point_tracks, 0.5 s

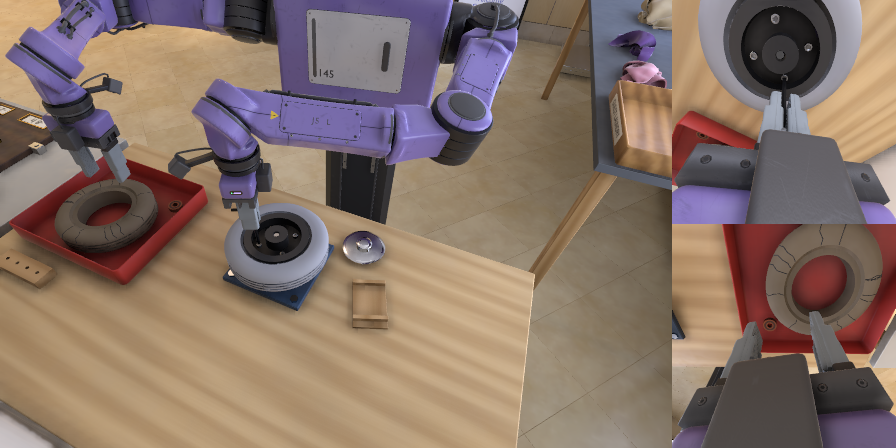R -438 -102 719, -2 68 73, -98 -17 13, 56. L -151 -8 670, -2 68 73, 3 73 -68, 8. Base. Camera 637, 2 -68 -73
0: (74.5, 113.3, 0.631)
1: (123.3, 172.7, 0.714)
2: (87.2, 166.7, 0.724)
10: (238.4, 164.7, 0.582)
11: (248.9, 224.1, 0.660)
12: (250.9, 212.6, 0.679)
base: (0.000, 0.000, 0.000)

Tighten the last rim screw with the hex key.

0: (74.6, 113.3, 0.631)
1: (123.3, 172.7, 0.714)
2: (87.3, 166.6, 0.724)
10: (240.3, 165.6, 0.576)
11: (256.7, 220.8, 0.663)
12: (246.3, 218.2, 0.666)
